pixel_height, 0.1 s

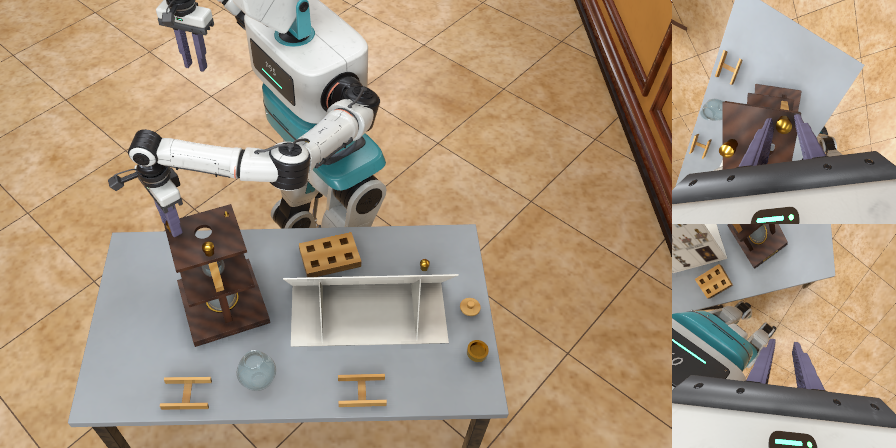R -388 1150 1434, 0 100 0, -94 0 35, 32. L -421 1298 1023, 0 100 0, -59 0 80, 40. Base. Camera 1655, -2 79 62, 100 2 0

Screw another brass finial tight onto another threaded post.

R194063505 L171223356500448500500 B500500500
